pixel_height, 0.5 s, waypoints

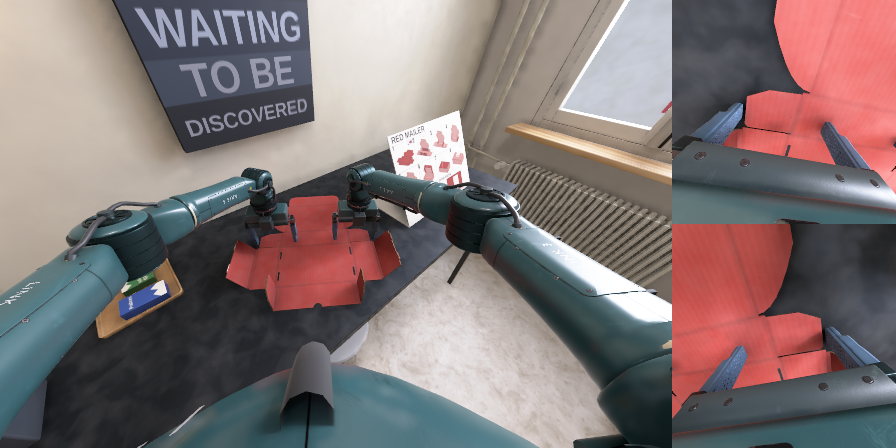R 57 506 509, -4 100 0, 99 4 9, 110. L -189 505 488, 5 100 0, 100 -5 9, 110. Base. Camera 520, 0 67 74, 100 0 0

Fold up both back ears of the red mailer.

R350234015500499497499 L277238016500501503499 B500500500
